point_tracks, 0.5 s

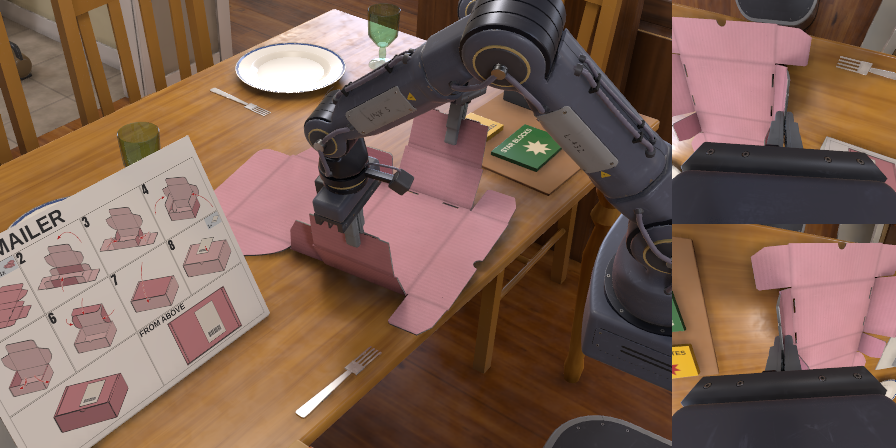R 203 -152 1566, -14 90 41, -51 29 -81, 2. L 28 18 1338, 12 66 74, -51 68 -53, 2. Base. Camera 941, 0 -80 -59
0: (465.5, 68.3, 1.517)
1: (454.5, 134.1, 1.575)
2: (449.4, 136.8, 1.557)
10: (344.9, 178.3, 1.249)
11: (350.3, 240.0, 1.332)
12: (357.7, 229.9, 1.343)
base: (0.000, 0.000, 0.000)

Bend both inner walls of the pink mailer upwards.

0: (465.0, 67.8, 1.516)
1: (457.1, 132.3, 1.583)
2: (446.4, 137.8, 1.547)
10: (344.8, 177.6, 1.250)
11: (346.3, 244.7, 1.326)
12: (361.6, 224.0, 1.350)
